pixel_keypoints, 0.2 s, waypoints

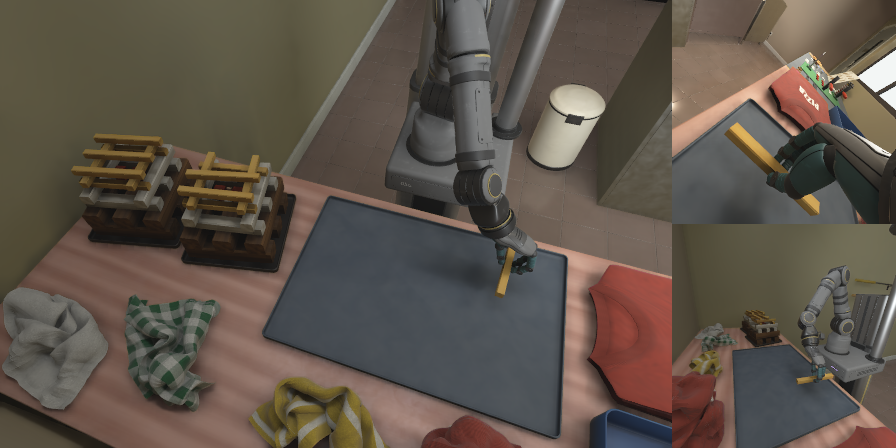R 344 78 837, 3 60 80, 89 35 -30, 11, tips 13 27 104, 18 50 105, 3 51 105. Base. Camera 790, -3 -60 -80

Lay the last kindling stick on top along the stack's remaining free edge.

R662485468640539471649546473t502513496i499490496m500496498 B500500500
